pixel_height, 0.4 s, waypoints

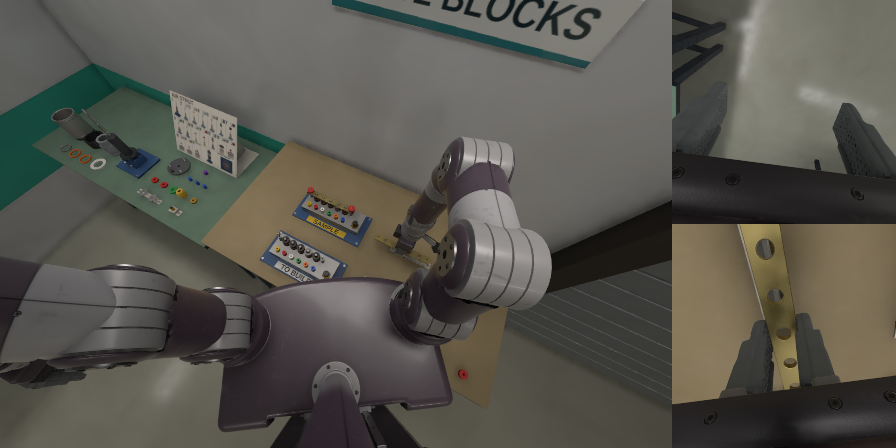R 231 782 318, 1 100 0, -48 1 -88, 24. L -492 552 6, 1 100 0, -37 0 -93, 94. Base. Camera 862, 0 89 46, 100 0 0

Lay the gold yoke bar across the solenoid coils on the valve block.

R359240101499500501477 L095345309500500500500 B500500500
